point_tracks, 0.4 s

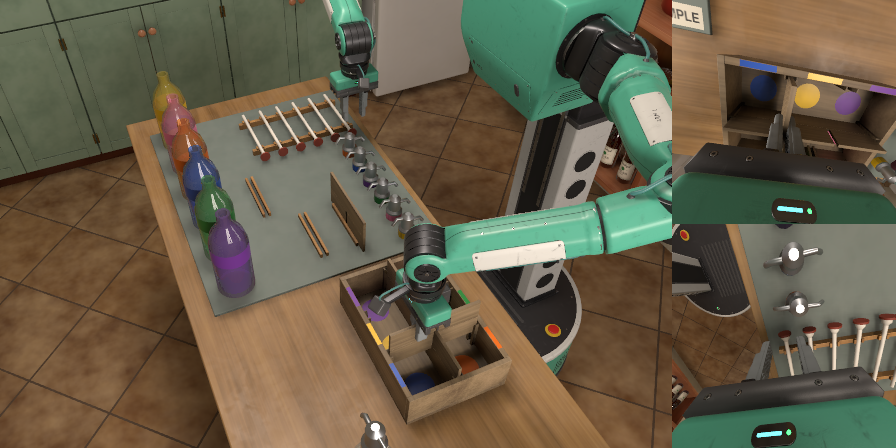R 45 -282 1624, 1 70 72, -92 29 -27, 37. L 148 190 1133, 4 70 72, -39 -65 65, 5. Base. Camera 1055, -2 -70 -71
0: (353.1, 71.0, 1.538)
1: (362.7, 109.3, 1.631)
2: (342.4, 114.7, 1.616)
10: (422.3, 287.9, 1.047)
11: (414.8, 324.7, 1.141)
12: (421.6, 335.4, 1.125)
base: (0.000, 0.000, 0.000)

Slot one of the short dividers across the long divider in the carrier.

0: (353.1, 71.0, 1.538)
1: (362.7, 109.3, 1.631)
2: (342.3, 114.7, 1.616)
10: (422.1, 299.4, 1.069)
11: (414.3, 335.7, 1.162)
12: (419.6, 344.3, 1.149)
